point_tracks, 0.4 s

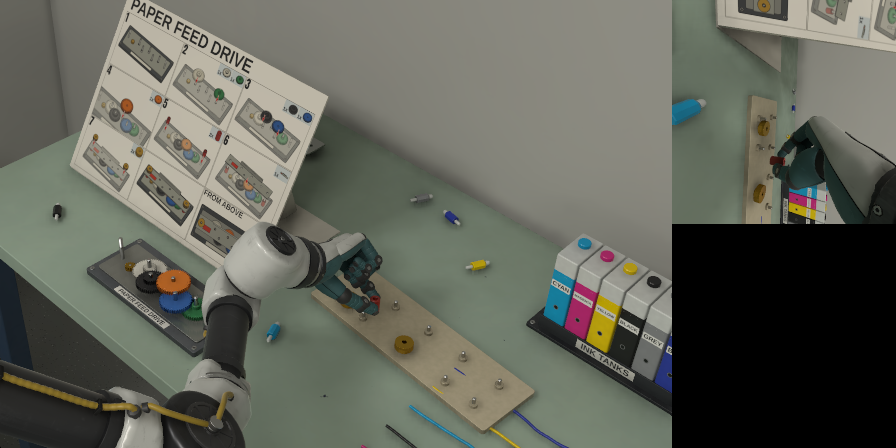R 48 102 1442, 67 62 41, 14 -64 75, 2, tips 15 34 125, 16 58 126, 7 44 65, -10 41 58, -21 40 52. Base. Camera 1042, 5 -77 -63
0: (309.9, 244.2, 1.394)
1: (369.2, 304.0, 1.434)
2: (371.0, 292.8, 1.451)
3: (0.015, 0.034, 0.125)
4: (0.016, 0.058, 0.126)
5: (0.007, 0.044, 0.065)
6: (-0.010, 0.041, 0.058)
7: (-0.021, 0.040, 0.052)
base: (0.000, 0.000, 0.000)

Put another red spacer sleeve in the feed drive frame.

0: (246.3, 222.1, 1.374)
1: (310.3, 271.4, 1.433)
2: (308.7, 261.3, 1.448)
3: (0.017, 0.044, 0.122)
4: (0.018, 0.048, 0.123)
5: (0.007, 0.045, 0.063)
6: (-0.010, 0.042, 0.056)
7: (-0.021, 0.041, 0.051)
